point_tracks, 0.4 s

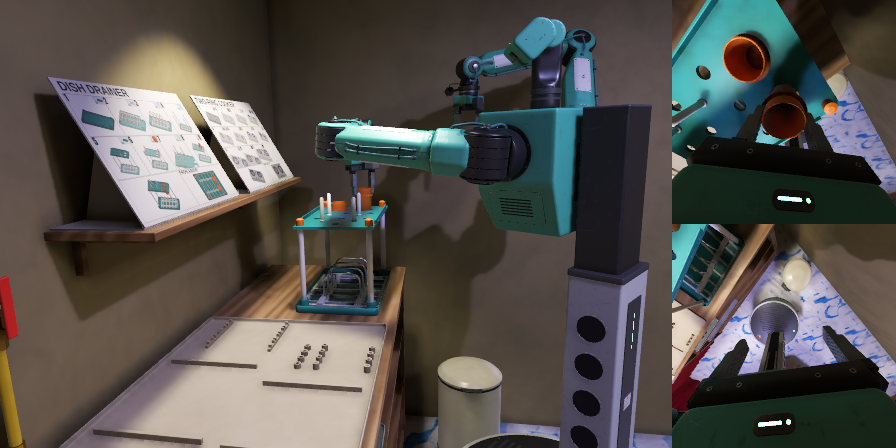R 445 -306 1602, 4 98 19, 75 -15 64, 110. L 94 -117 1672, 4 98 17, 88 -12 47, 58. Base. Camera 546, -4 -98 -19
0: (467.7, 95.1, 1.579)
1: (455.8, 132.6, 1.560)
2: (477.9, 131.4, 1.644)
10: (360.7, 155.1, 1.651)
11: (371.1, 188.6, 1.690)
12: (352.4, 190.6, 1.654)
base: (0.000, 0.000, 0.000)

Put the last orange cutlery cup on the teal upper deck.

0: (467.7, 95.2, 1.579)
1: (455.8, 132.6, 1.560)
2: (477.9, 131.4, 1.644)
10: (361.1, 168.6, 1.659)
11: (371.1, 201.7, 1.697)
12: (353.2, 203.8, 1.662)
